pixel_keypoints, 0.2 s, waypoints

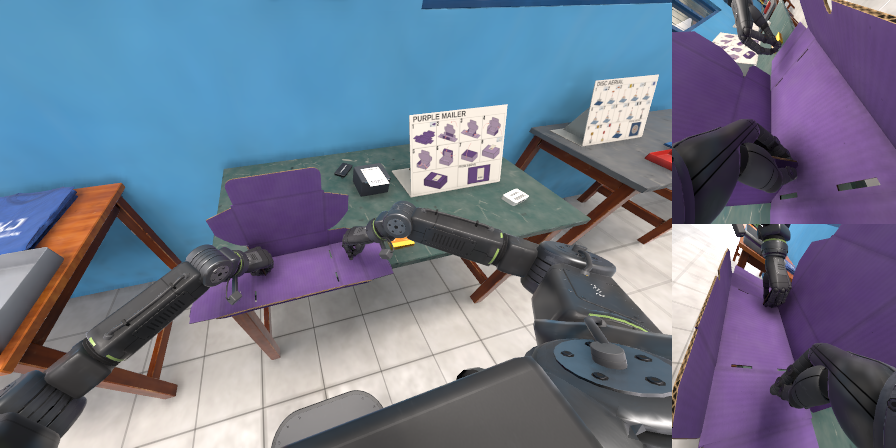R 46 93 657, -5 71 70, -93 -30 23, 0, tips 11 42 102, 19 38 104, 3 42 105, -10 40 102, -23 44 92. L -212 139 658, -17 50 85, -78 46 -43, 0, tips 13 -32 104, 17 -43 104, 3 -42 105, -10 -44 101, -23 -42 92. Base. Camera 1374, 0 -68 -74

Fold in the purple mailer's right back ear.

R538477557533525542524520543t500496501i499503501m500499500r499501500l500500500 L423549516424574513430568513t502480491i500507497m501505498r500500500l500499500 B500500500
